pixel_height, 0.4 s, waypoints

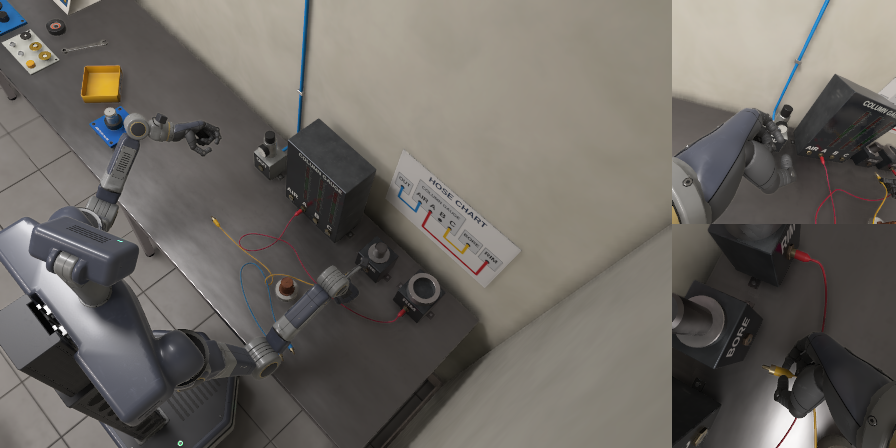R 184 1561 635, -14 70 70, 61 62 -50, 2, tips 17 34 106, 18 57 108, 7 45 62, -10 43 56, -22 42 50. L -236 1371 976, 75 50 -44, -51 0 -86, 10, tips 17 -29 107, 17 -65 108, 7 -43 74, -10 -40 66, -21 -39 59. Base. Camera 1607, 9 88 47, 99 -10 0

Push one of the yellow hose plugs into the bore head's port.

R352278032499512505498t503513493i502488493m500500501r501500500l500500501 L215148236500500500501t500500500i500500500m500500500r500500500l501500499 B500500500
